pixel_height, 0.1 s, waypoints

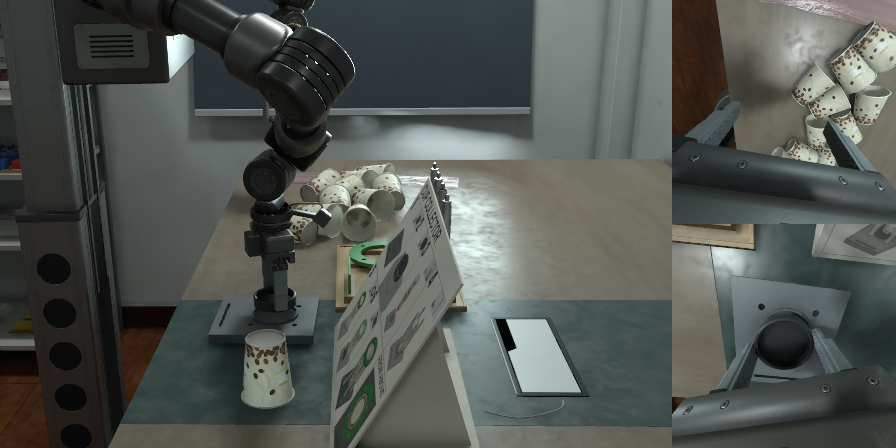R -109 569 1285, 0 100 0, 30 0 -95, 71. L -114 404 1973, 0 100 0, 98 0 -19, 110. Base. Camera 625, 0 33 94, 100 1 0

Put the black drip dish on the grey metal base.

R273294054500500501497 L290114220500499500500 B500500500
